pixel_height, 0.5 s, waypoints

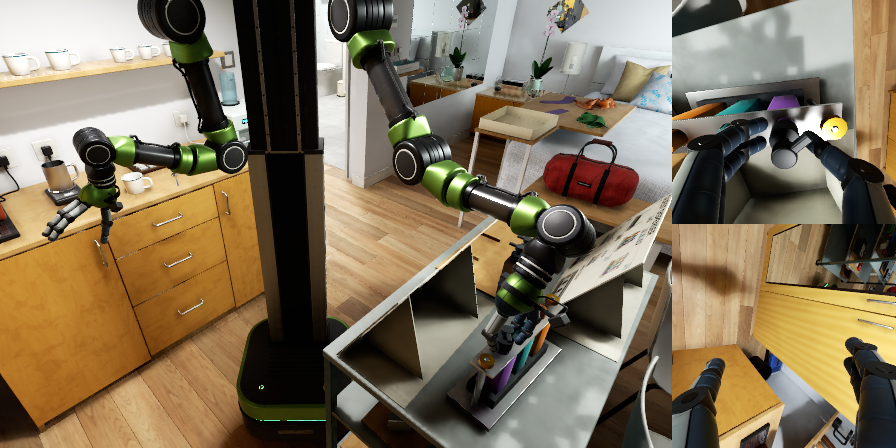R -645 546 822, -45 77 -46, -29 -61 -74, 126, tips 0 -75 146, 12 74 147, -12 74 147. L 319 581 518, 1 100 2, -89 2 -46, 36, tips 0 27 146, 12 -26 147, -12 -26 147. Base. Camera 744, 0 53 85, 100 0 0

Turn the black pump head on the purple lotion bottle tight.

R079235198i500500500m500500500 L505337165498359500492t500496500i500505500m500506500 B500500500
